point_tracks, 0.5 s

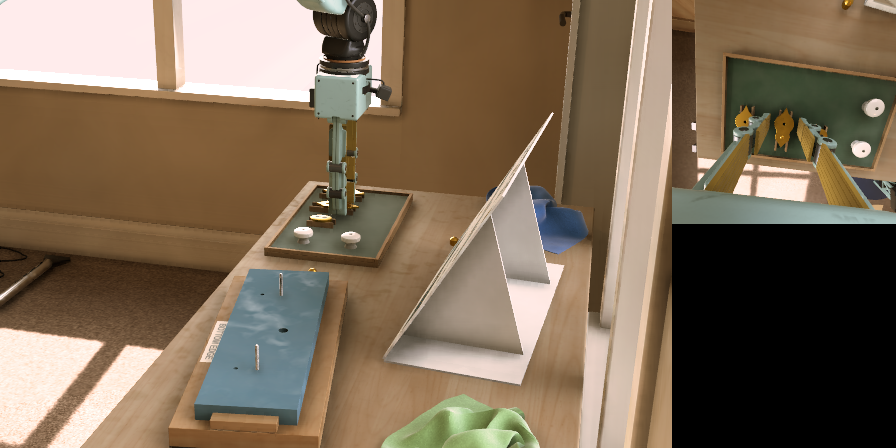R 12 -53 1940, -1 93 36, -24 35 -91, 56. Base. Camera 705, 1 -93 -37
0: (342.1, 133.2, 1.897)
1: (345.9, 188.4, 1.975)
2: (336.2, 201.5, 1.906)
base: (0.000, 0.000, 0.000)

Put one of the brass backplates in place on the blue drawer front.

0: (342.1, 130.6, 1.895)
1: (344.0, 188.4, 1.960)
2: (338.1, 196.4, 1.917)
base: (0.000, 0.000, -0.001)
